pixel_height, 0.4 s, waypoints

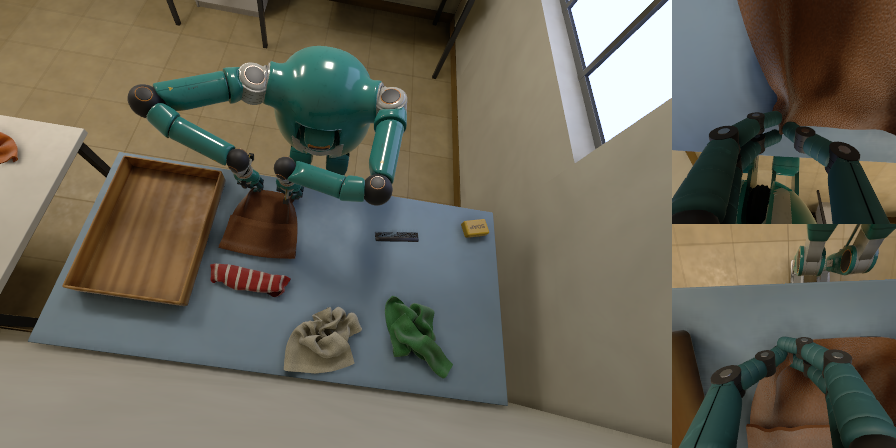R -216 1083 584, 4 99 14, 99 -2 -12, 0, tips 0 -5 143, 12 1 143, -12 10 146. L -67 1084 562, 4 99 13, -99 2 13, 0, tips 0 7 143, 12 -10 146, -12 -10 145. Base. Camera 1117, 9 92 38, 99 -10 0

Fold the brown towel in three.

R249186072500500500500t500513493i500494497m500485494 L289193072502500504500t500486493i500515494m500513494
